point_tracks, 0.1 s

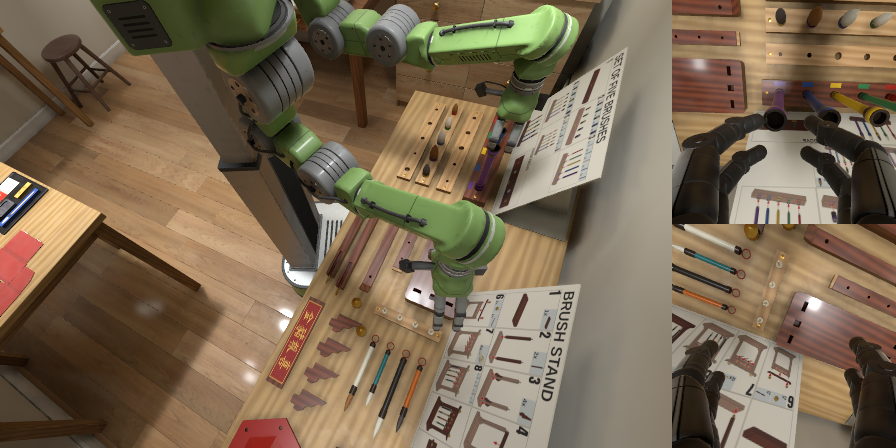R 219 133 683, 15 47 87, 7 -88 47, 126, tips 18 -74 147, 18 74 147, -18 74 147, -18 -74 147. L 398 -204 797, 15 47 87, 45 -81 37, 39, tips 18 27 146, 18 -28 147, -18 -26 147, -18 26 146. Base. Camera 866, -15 -47 -87
0: (451.7, 267.1, 0.579)
1: (445.7, 324.8, 0.649)
2: (439.7, 254.9, 0.717)
3: (0.018, -0.074, 0.147)
4: (0.018, 0.074, 0.147)
5: (-0.018, 0.074, 0.147)
6: (-0.018, -0.074, 0.147)
10: (518.9, 96.6, 0.692)
11: (505.6, 128.2, 0.808)
12: (499.1, 146.1, 0.786)
13: (0.018, 0.027, 0.146)
14: (0.018, -0.028, 0.147)
15: (-0.018, -0.026, 0.147)
16: (-0.018, 0.026, 0.146)
base: (0.000, 0.000, 0.000)

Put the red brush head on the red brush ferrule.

0: (451.8, 266.7, 0.579)
1: (445.7, 324.5, 0.649)
2: (439.7, 254.7, 0.717)
10: (513.2, 81.3, 0.710)
11: (500.6, 114.3, 0.826)
12: (494.7, 131.5, 0.804)
13: (0.018, 0.027, 0.147)
14: (0.018, -0.028, 0.146)
15: (-0.018, -0.027, 0.146)
16: (-0.018, 0.027, 0.147)
